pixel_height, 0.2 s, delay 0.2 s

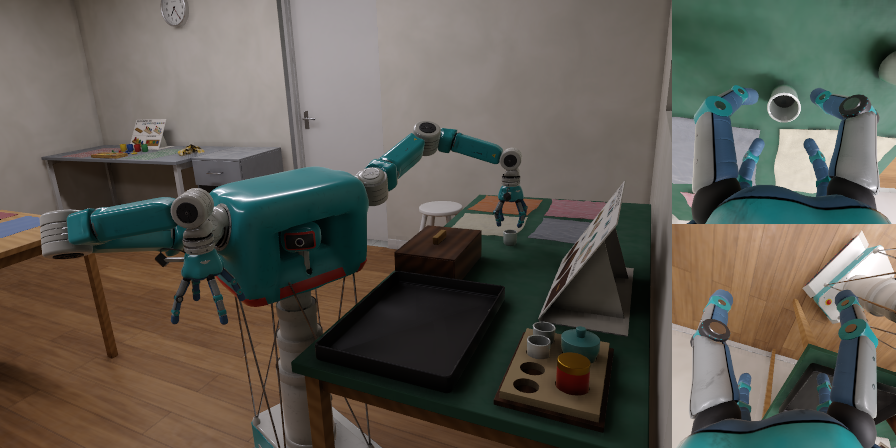R -299 456 963, 0 100 0, 81 0 59, 126, tips 0 -73 123, 72 0 123, 0 72 123, -72 0 123. L 554 550 1669, 0 100 -2, -94 0 -34, 76, tips 0 45 123, 44 0 123, 0 -44 123, -44 0 123. Base. Camera 635, -2 29 96, 100 8 0

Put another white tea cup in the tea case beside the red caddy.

R208306179500500500500t500500500i500500500r500500500 L509228056500500500501t500500500i500500500m500500500r500500500 B500500500
